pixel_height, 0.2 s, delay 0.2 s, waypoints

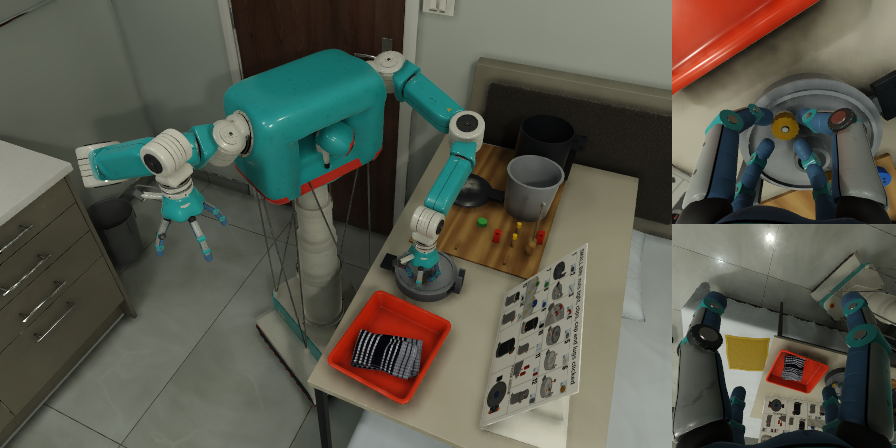R -326 790 788, 0 100 0, 81 0 59, 126, tips 0 -73 123, 72 0 123, 0 72 123, -72 0 123. L 198 1171 985, 0 100 0, -96 0 26, 34, tips 0 24 123, 23 0 123, 0 -23 123, -24 0 123. Base. Camera 1239, -2 70 72, 100 3 0

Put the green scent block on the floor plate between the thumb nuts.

R191235450500500500500i500500500r500500500 L420272084500500500501t500499500i500500500m500500499r499500500 B500500500
